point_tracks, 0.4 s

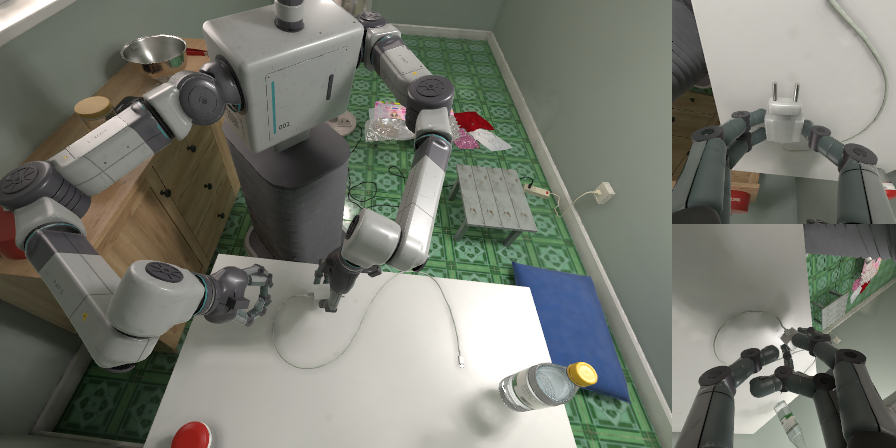R -132 138 598, 44 20 87, 30 -95 6, 0, tips 0 -14 140, 12 16 146, -12 -21 107. L -29 153 687, -37 57 73, 7 80 -59, 33, tips 0 25 145, 12 -25 146, -12 -25 146. Camera 697, 3 -59 -80
0: (220.0, 293.7, 0.493)
1: (265.7, 298.4, 0.597)
2: (269.0, 288.5, 0.599)
3: (0.000, -0.014, 0.140)
4: (0.012, 0.016, 0.146)
5: (-0.012, -0.021, 0.107)
10: (343.0, 266.4, 0.599)
11: (322.5, 302.4, 0.671)
12: (321.5, 280.4, 0.702)
13: (0.000, 0.025, 0.145)
14: (0.012, -0.025, 0.146)
15: (-0.012, -0.025, 0.146)

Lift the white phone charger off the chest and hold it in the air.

0: (260.8, 289.2, 0.498)
1: (298.9, 294.4, 0.603)
2: (302.0, 284.4, 0.604)
5: (-0.012, -0.021, 0.106)
10: (357.1, 256.9, 0.551)
11: (333.7, 293.5, 0.627)
12: (331.8, 278.1, 0.648)
13: (0.000, -0.003, 0.133)
14: (0.012, -0.003, 0.139)
15: (-0.012, -0.003, 0.139)
